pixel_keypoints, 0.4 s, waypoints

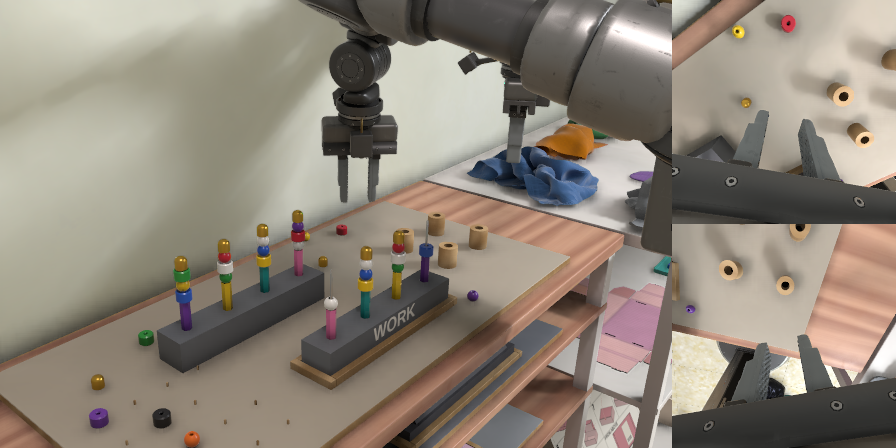R 282 -115 1128, 0 92 38, 23 -37 90, 29. L 34 -49 1123, -1 89 46, 100 -3 7, 33. Base. Camera 521, 0 -92 -39

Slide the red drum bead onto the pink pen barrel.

R683278500 L509383605517473611491481595 B500500500
